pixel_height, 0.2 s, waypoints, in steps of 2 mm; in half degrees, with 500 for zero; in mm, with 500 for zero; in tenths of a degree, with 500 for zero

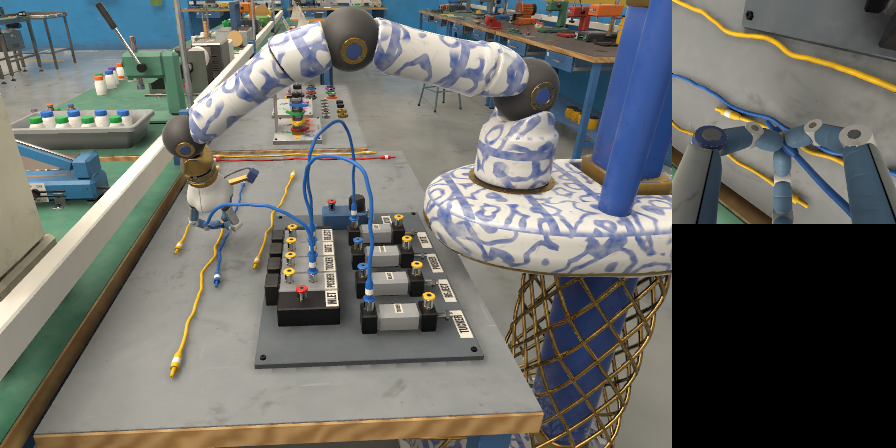R -241 467 928, 9 90 43, -19 44 -88, 8, tips 0 -10 130, 11 4 132, -13 5 132. Base. Camera 1309, 0 45 89, 100 1 0

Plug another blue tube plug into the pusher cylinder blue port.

R224224422500500500492t500501500i494499497m505498497 B500500500
